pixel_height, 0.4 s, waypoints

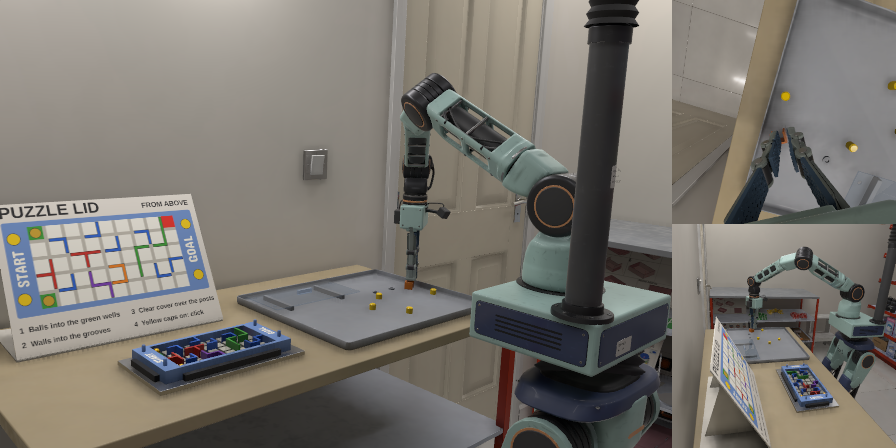R 214 406 1656, 1 100 0, -27 1 -96, 14. Base. Camera 459, 1 17 99, 100 -3 0

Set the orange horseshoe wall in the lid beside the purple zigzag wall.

R411278034500500500500 B500500500
